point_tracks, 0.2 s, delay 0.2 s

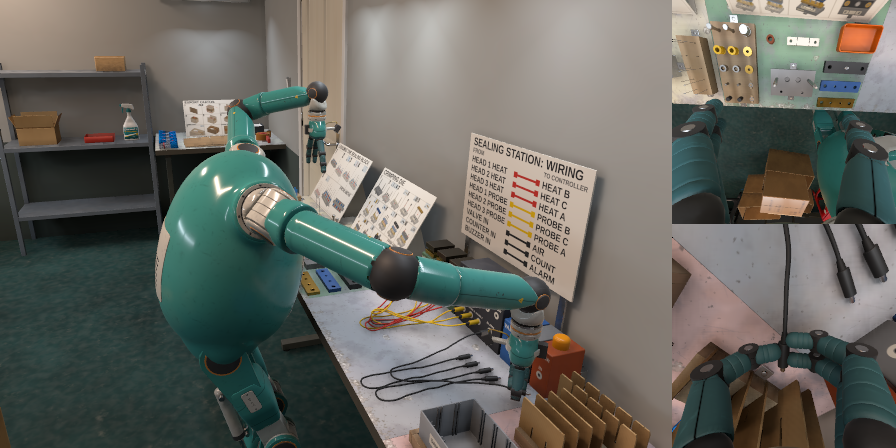R 382 359 1077, 0 94 34, 39 -31 87, 4, tips 0 -11 128, 12 10 130, -12 10 130. L -64 -205 1725, -1 94 34, 31 33 -89, 126, tips 0 75 145, 12 -74 147, -12 -74 147. Base. Camera 733, 1 -94 -34
0: (522.3, 343.7, 1.036)
1: (514.5, 395.8, 1.067)
2: (515.5, 388.9, 1.088)
3: (0.000, -0.011, 0.128)
4: (0.012, 0.010, 0.130)
5: (-0.012, 0.010, 0.130)
10: (316.2, 127.1, 1.684)
11: (322.4, 167.6, 1.660)
12: (310.5, 158.1, 1.790)
13: (0.000, 0.075, 0.145)
14: (0.012, -0.074, 0.147)
15: (-0.012, -0.074, 0.147)
base: (0.000, 0.000, 0.000)

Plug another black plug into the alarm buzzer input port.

0: (525.4, 313.8, 1.012)
1: (517.4, 367.3, 1.045)
2: (518.1, 362.0, 1.062)
3: (0.000, 0.000, 0.122)
4: (0.012, 0.000, 0.125)
5: (-0.012, -0.001, 0.124)
10: (316.3, 127.3, 1.685)
11: (322.5, 167.8, 1.660)
12: (310.6, 158.3, 1.791)
